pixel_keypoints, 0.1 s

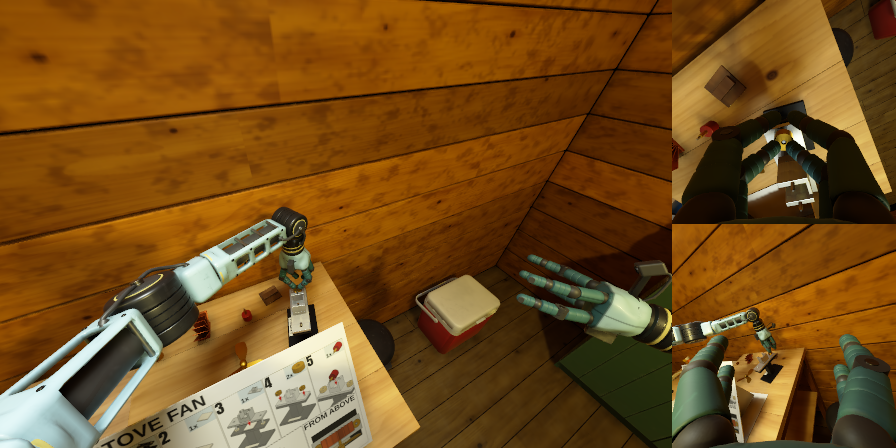R 353 97 430, -76 -35 55, 62 -14 77, 112, tips 19 -66 131, 19 66 131, -19 66 131, -19 -66 131. L -114 171 722, 0 78 62, 100 6 -7, 6, tips 19 11 132, 19 -11 131, -19 -11 131, -19 10 130. Base. Camera 713, 0 -78 -62

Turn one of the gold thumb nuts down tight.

R787633502 L461544499469591487461581511t500500500i500500500m500500500r500502501 B500500500
